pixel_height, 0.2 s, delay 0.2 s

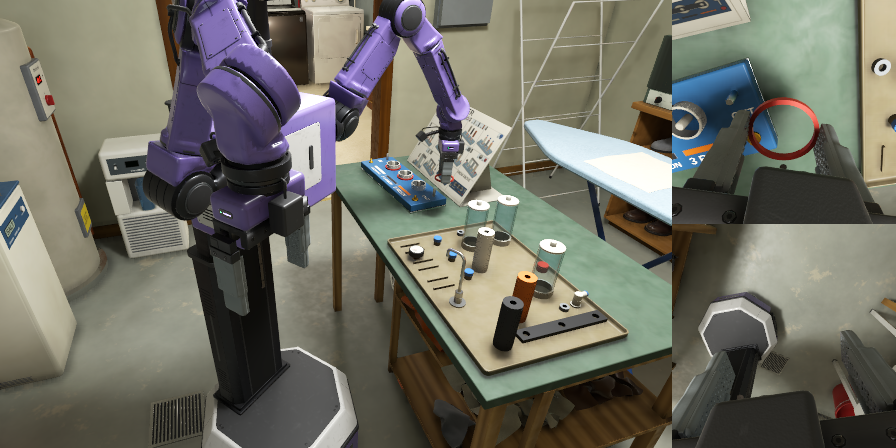R -81 319 413, 0 100 0, -58 0 -82, 94. L 338 592 1282, 0 100 -1, -9 -1 -100, 58. Base. Camera 736, 0 51 86, 100 1 0

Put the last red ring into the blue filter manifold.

R268276416 L425173103501480500490 B500500500
